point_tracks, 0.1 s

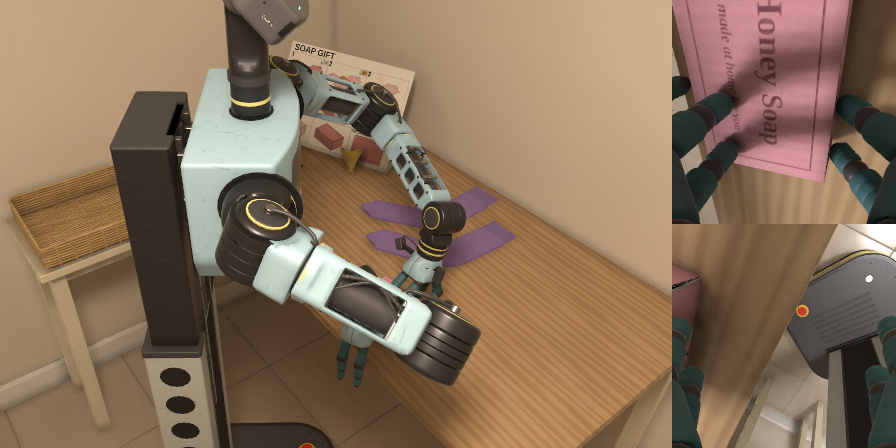R 57 259 1315, 8 65 75, -47 69 -55, 112, tips 19 -66 131, 19 67 131, -19 66 131, -19 -66 131. L 157 178 1387, -27 86 43, 76 -9 65, 64, tips 18 40 131, 19 -40 131, -19 -40 131, -19 40 131. Base. Camera 1032, 3 -79 -61
0: (360.1, 317.8, 1.224)
1: (377.1, 324.6, 1.351)
2: (348.3, 376.3, 1.279)
3: (0.019, -0.066, 0.131)
4: (0.019, 0.067, 0.131)
5: (-0.019, 0.066, 0.131)
6: (-0.019, -0.066, 0.131)
10: (426.2, 258.7, 1.335)
11: (420.8, 302.3, 1.414)
12: (394.3, 308.9, 1.359)
13: (0.018, 0.040, 0.131)
14: (0.019, -0.040, 0.131)
15: (-0.019, -0.040, 0.131)
16: (-0.019, 0.040, 0.131)
base: (0.000, 0.000, 0.000)

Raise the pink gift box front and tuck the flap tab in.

0: (354.2, 313.2, 1.234)
1: (377.7, 324.3, 1.354)
2: (339.5, 370.3, 1.289)
3: (0.020, -0.067, 0.131)
4: (0.019, 0.066, 0.131)
5: (-0.019, 0.067, 0.131)
6: (-0.019, -0.067, 0.131)
10: (426.1, 258.9, 1.335)
11: (420.7, 302.5, 1.414)
12: (394.2, 309.1, 1.360)
13: (0.019, 0.040, 0.131)
16: (-0.019, 0.039, 0.131)
